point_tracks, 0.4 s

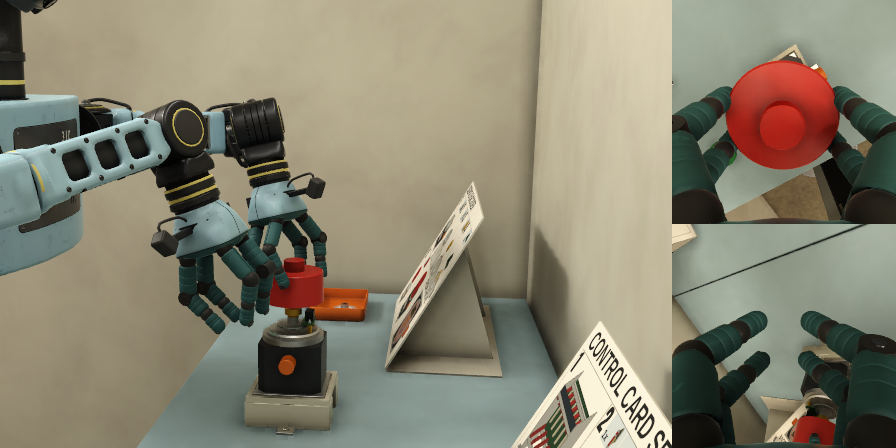R -114 103 1026, 34 93 14, -85 25 47, 24, tips 19 -20 131, 19 20 131, -19 20 131, -19 -20 131. L -63 73 1248, 22 98 1, -61 14 -78, 68, tips 20 41 130, 19 -43 131, -19 -42 131, -19 40 131. Base. Camera 513, 1 -98 -19
0: (200.5, 216.0, 1.009)
1: (253.0, 307.6, 1.015)
2: (223.2, 315.1, 1.036)
3: (0.019, -0.020, 0.131)
4: (0.019, 0.020, 0.131)
5: (-0.019, 0.020, 0.131)
6: (-0.019, -0.020, 0.131)
10: (272.2, 192.3, 1.247)
11: (270.3, 280.5, 1.214)
12: (310.2, 268.8, 1.283)
13: (0.020, 0.041, 0.130)
14: (0.019, -0.043, 0.131)
15: (-0.019, -0.042, 0.131)
16: (-0.019, 0.040, 0.131)
base: (0.000, 0.000, 0.000)

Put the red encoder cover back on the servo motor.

0: (200.9, 215.7, 1.010)
1: (253.2, 307.5, 1.015)
2: (223.1, 315.0, 1.036)
3: (0.019, -0.019, 0.130)
10: (272.3, 196.3, 1.248)
11: (273.9, 283.5, 1.220)
12: (307.2, 273.8, 1.276)
13: (0.019, 0.002, 0.119)
14: (0.019, 0.016, 0.106)
15: (-0.018, 0.016, 0.105)
16: (-0.018, -0.015, 0.106)
